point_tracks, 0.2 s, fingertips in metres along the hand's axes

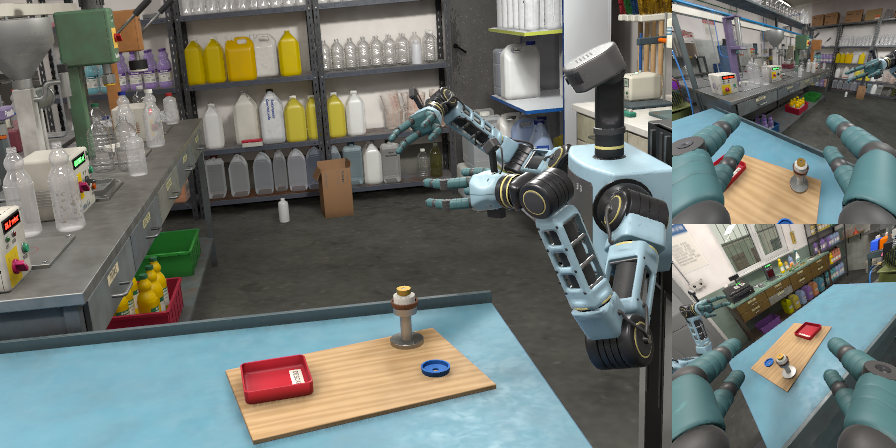R 192 -218 2017, -43 50 -75, -75 26 60, 83, tips 19 -49 131, 19 50 131, -19 50 131, -19 -50 131. L 212 -68 1490, -60 -8 79, 79 -23 57, 83, tips 19 49 131, 19 -50 131, -19 -50 131, -19 50 131. Base. Camera 771, -8 -96 -27
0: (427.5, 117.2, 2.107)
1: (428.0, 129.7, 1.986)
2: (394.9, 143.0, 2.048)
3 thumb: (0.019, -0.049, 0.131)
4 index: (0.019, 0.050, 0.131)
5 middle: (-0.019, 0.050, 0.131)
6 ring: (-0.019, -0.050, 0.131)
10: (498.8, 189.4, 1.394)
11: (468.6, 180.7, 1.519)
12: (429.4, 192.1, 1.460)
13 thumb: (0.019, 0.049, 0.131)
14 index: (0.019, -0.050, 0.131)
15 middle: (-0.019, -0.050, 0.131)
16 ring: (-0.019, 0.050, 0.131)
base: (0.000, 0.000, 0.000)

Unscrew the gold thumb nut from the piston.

0: (426.6, 122.0, 2.070)
1: (422.4, 141.9, 1.962)
2: (399.0, 155.0, 2.020)
3 thumb: (0.019, -0.037, 0.131)
4 index: (0.019, 0.039, 0.131)
5 middle: (-0.019, 0.039, 0.131)
6 ring: (-0.019, -0.039, 0.131)
10: (487.8, 207.1, 1.424)
11: (456.8, 198.5, 1.545)
12: (424.5, 208.4, 1.497)
13 thumb: (0.019, 0.043, 0.132)
14 index: (0.019, -0.042, 0.132)
15 middle: (-0.019, -0.042, 0.132)
16 ring: (-0.019, 0.042, 0.132)
